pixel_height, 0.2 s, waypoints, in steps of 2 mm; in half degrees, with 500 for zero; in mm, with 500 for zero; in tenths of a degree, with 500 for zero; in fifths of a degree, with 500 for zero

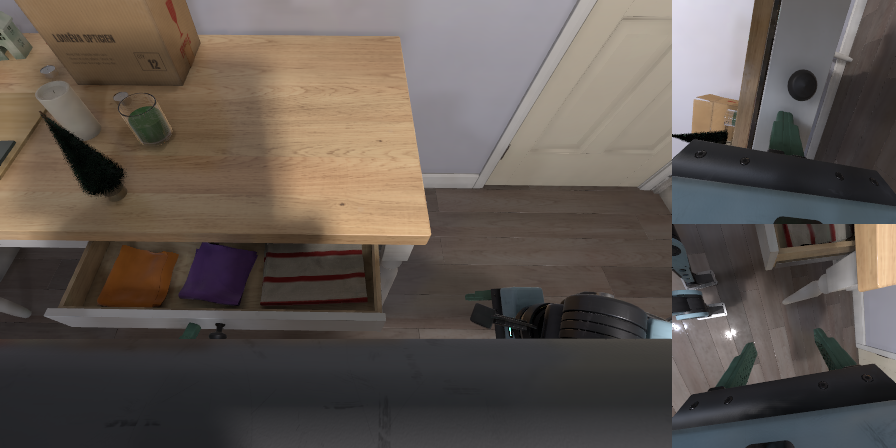R 232 547 142, -21 93 29, 0 -30 95, 80. L -278 651 159, 24 12 96, 1 99 -13, 0. Base. Head 0 58. Camera 1335, 0 85 53, 100 0 0

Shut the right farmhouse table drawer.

R476325394 L197307341501500500500
